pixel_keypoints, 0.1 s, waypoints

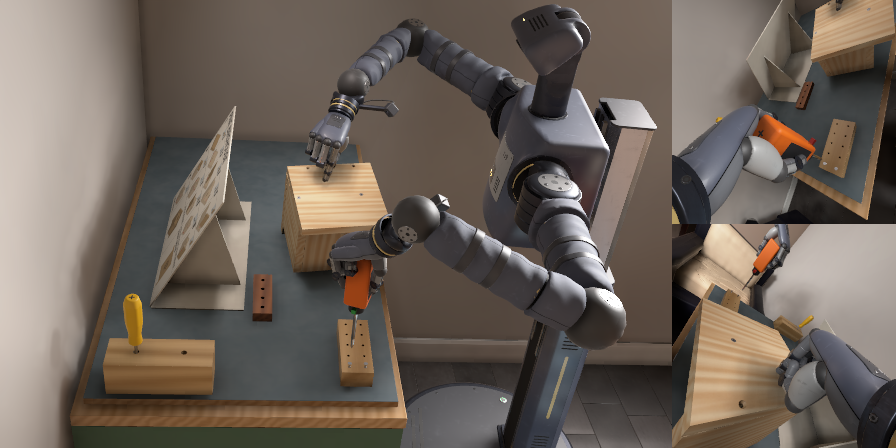R -22 -107 1753, -27 92 28, -23 22 -95, 0, tips 21 44 80, 17 50 125, 7 43 74, -10 40 66, -22 39 59. L 35 104 1380, -8 82 57, 77 41 -49, 33, tips 30 -22 124, 21 -73 126, 5 -67 124, -10 -43 56, -22 -42 51. Base. Camera 1093, 8 -83 -55

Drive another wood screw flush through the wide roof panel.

R503355503489430504487432504t500501500i500501499m500500500r500500500l500500500 L524520507526611509508596503t498466488i499519495m500513495r500501500l500500500
